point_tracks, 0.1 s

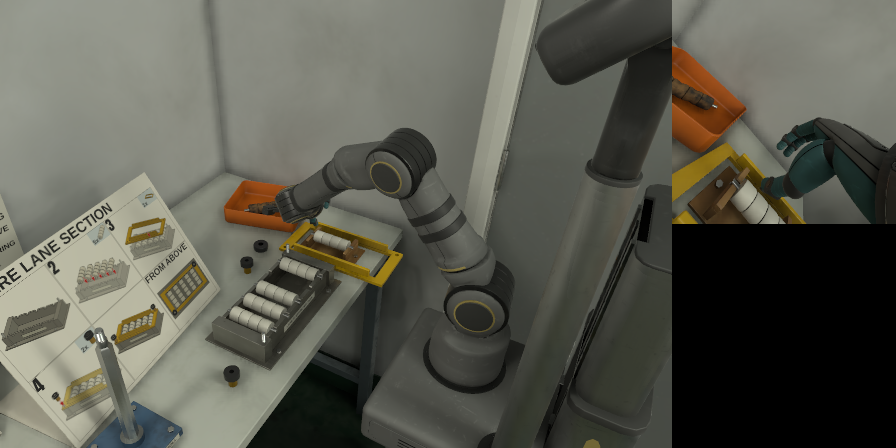R -40 -26 1292, 11 54 83, 34 -81 48, 40, tips 13 13 105, 20 65 105, 5 65 105. Base. Camera 1582, 3 -81 -58
0: (311.1, 181.7, 1.192)
1: (313.9, 222.3, 1.278)
2: (322.7, 202.3, 1.306)
3: (0.013, 0.013, 0.105)
4: (0.020, 0.065, 0.105)
5: (0.005, 0.065, 0.105)
base: (0.000, 0.000, 0.000)

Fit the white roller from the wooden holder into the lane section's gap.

0: (320.0, 194.3, 1.184)
1: (323.8, 233.9, 1.270)
2: (334.9, 214.0, 1.296)
3: (0.013, 0.013, 0.104)
